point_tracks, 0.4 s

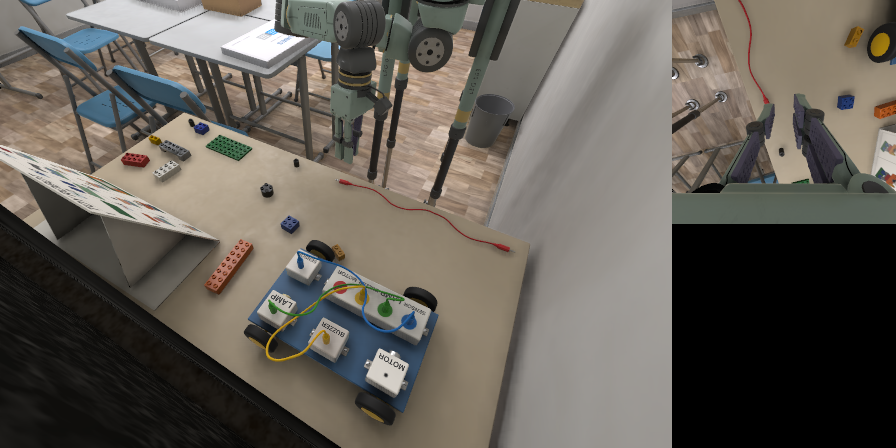R 30 -168 704, -4 71 71, -65 52 -55, 24. Camera 1357, 0 -61 -79
0: (352.3, 96.7, 0.619)
1: (354.2, 145.6, 0.716)
2: (342.0, 153.1, 0.691)

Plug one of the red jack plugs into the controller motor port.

0: (346.2, 117.2, 0.679)
1: (346.1, 154.6, 0.786)
2: (338.3, 164.7, 0.761)
